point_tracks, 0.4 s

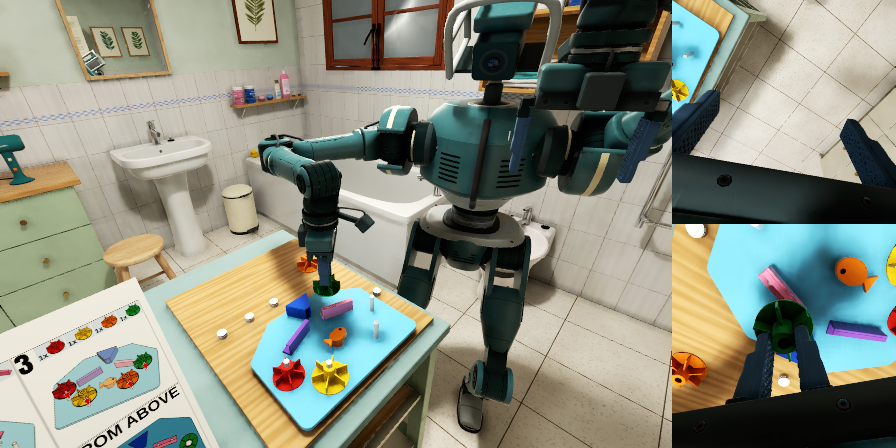R -21 105 647, 4 88 48, -8 48 -87, 20. L 302 -74 409, 5 88 48, 90 17 -39, 110. Base. Camera 527, -5 -88 -48
0: (320.8, 223.1, 0.590)
1: (325.6, 268.2, 0.665)
2: (323.5, 280.4, 0.630)
10: (599.5, 62.5, 0.351)
11: (630.2, 171.0, 0.383)
12: (510.5, 161.4, 0.434)
base: (0.000, 0.000, 0.000)

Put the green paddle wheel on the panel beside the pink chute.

0: (367.5, 226.1, 0.588)
1: (367.2, 274.0, 0.654)
2: (367.3, 280.1, 0.637)
